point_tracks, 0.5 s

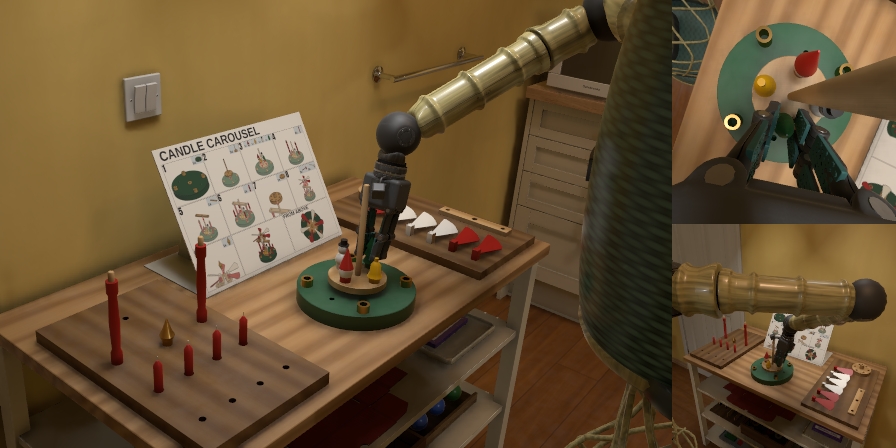R 71 49 1491, -21 96 19, -82 -28 50, 22. Base. Camera 752, 6 -91 -41
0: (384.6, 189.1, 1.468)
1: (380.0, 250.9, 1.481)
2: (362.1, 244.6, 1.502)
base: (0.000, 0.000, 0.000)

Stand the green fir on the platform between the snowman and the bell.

0: (385.2, 195.7, 1.477)
1: (375.1, 255.5, 1.493)
2: (366.6, 252.5, 1.503)
